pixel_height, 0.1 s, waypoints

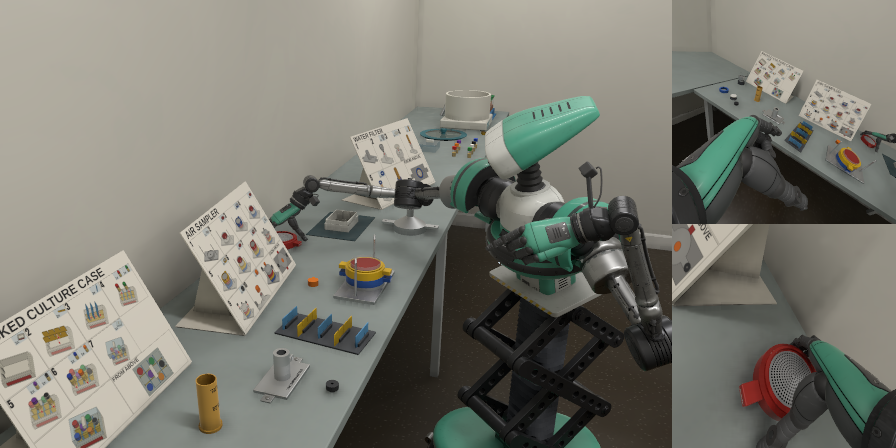R -184 826 1942, -1 100 -1, -95 -2 -32, 96, tips 15 -29 113, 21 123 113, 4 123 114, -13 123 111, -29 118 92. L 362 511 1197, -33 57 75, 91 0 41, 68, tips 15 9 124, 15 -103 125, 6 -44 74, -10 -40 66, -21 -39 60. Base. Camera 828, 0 36 93, 100 1 0

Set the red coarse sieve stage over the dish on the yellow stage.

R282243000500501500500t500500500i500500500m500500500r500500501l500501499 L512241317500500500501t500500500i500500500m500500500r500500500l500500500 B500500500
